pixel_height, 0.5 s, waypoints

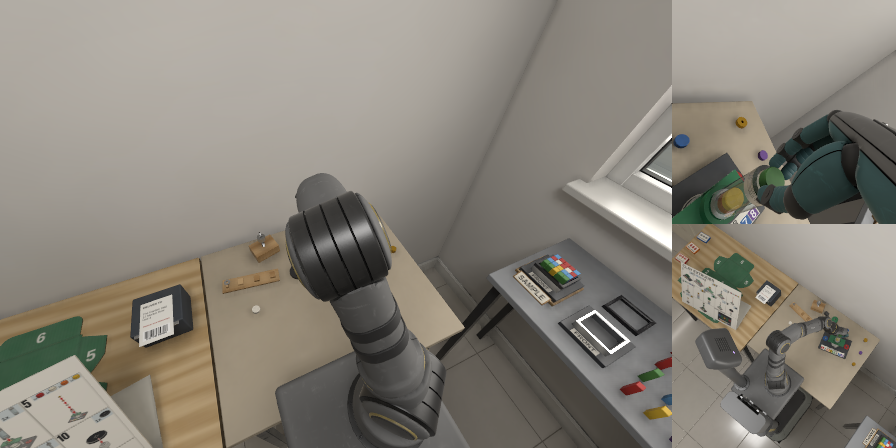R 26 562 531, 0 100 4, 61 -3 79, 17, tips 13 24 105, 18 53 105, 3 53 105. Base. Camera 749, 0 74 67, 100 0 0

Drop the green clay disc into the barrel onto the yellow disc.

R344219183500529500486t500504499i500497500m500499499 B500500500
